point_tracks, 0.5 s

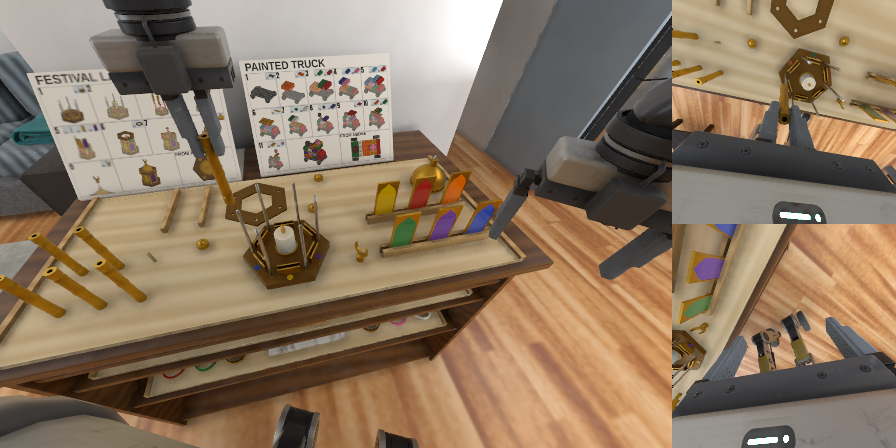R 265 27 300, 0 69 72, 87 36 -35, 110. L -170 -104 325, 0 70 72, 98 -15 15, 16. Base. Head 12 46. Camera 428, 0 -70 -72
0: (637.1, 159.3, 0.214)
1: (492.5, 226.0, 0.323)
2: (616.9, 267.7, 0.278)
10: (160.9, 30.9, 0.238)
11: (220.8, 143.4, 0.327)
12: (192.5, 146.1, 0.322)
base: (0.000, 0.000, 0.000)
head: (0.210, 0.801)

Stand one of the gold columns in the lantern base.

0: (637.3, 159.0, 0.214)
1: (492.5, 225.8, 0.323)
2: (616.9, 267.6, 0.278)
10: (172.2, 47.3, 0.248)
11: (225.6, 152.3, 0.337)
12: (202.8, 154.8, 0.332)
head: (0.211, 0.800)
